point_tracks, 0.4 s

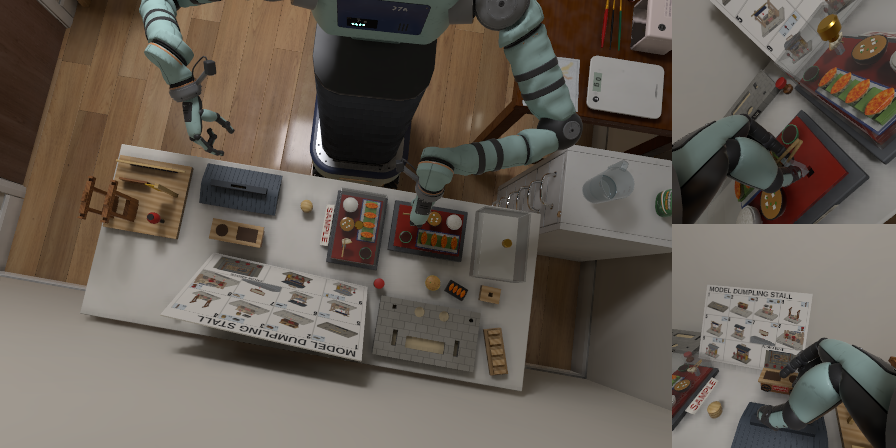R -245 -182 973, 62 34 70, -36 92 -13, 26, tips 13 12 104, 12 66 105, 5 36 62. L 200 -22 1132, 5 6 100, 16 -99 5, 0, tips 13 -30 104, 13 -49 105, 5 -37 55. Base. Camera 1184, 0 -14 -99
0: (175.9, 111.7, 0.888)
1: (227.7, 130.7, 0.976)
2: (219.4, 149.5, 0.970)
3: (0.013, 0.012, 0.104)
4: (0.012, 0.066, 0.105)
5: (0.005, 0.036, 0.062)
10: (419.9, 210.1, 1.013)
11: (413.8, 210.4, 1.133)
12: (412.7, 218.1, 1.132)
13: (0.013, -0.030, 0.104)
14: (0.013, -0.049, 0.105)
15: (0.005, -0.037, 0.055)
base: (0.000, 0.000, 0.000)

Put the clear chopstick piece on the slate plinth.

0: (175.9, 111.7, 0.888)
1: (227.8, 130.7, 0.976)
2: (219.4, 149.6, 0.970)
10: (419.9, 209.5, 1.016)
11: (413.6, 210.5, 1.136)
12: (412.4, 218.2, 1.135)
13: (0.014, -0.037, 0.102)
14: (0.014, -0.042, 0.103)
15: (0.005, -0.037, 0.054)
